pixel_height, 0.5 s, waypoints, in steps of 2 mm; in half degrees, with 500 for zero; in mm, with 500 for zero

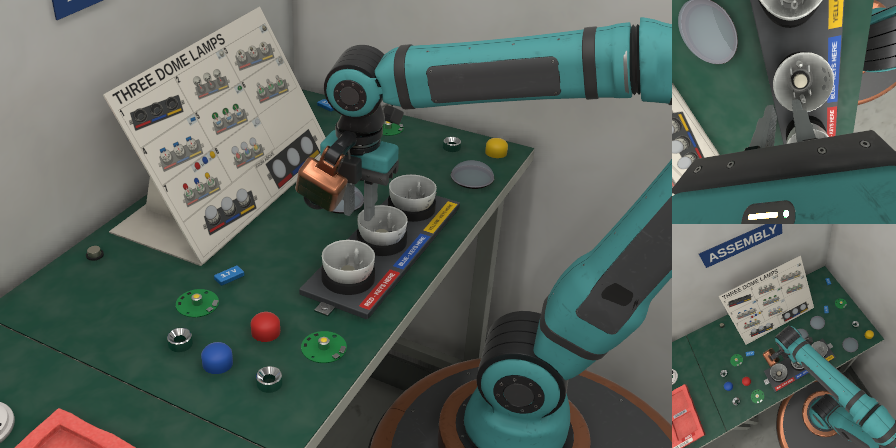R 36 734 1109, 2 100 4, 90 0 -44, 24. Camera 1612, 0 57 82, 100 0 0

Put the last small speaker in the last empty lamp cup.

R232212450521463493500
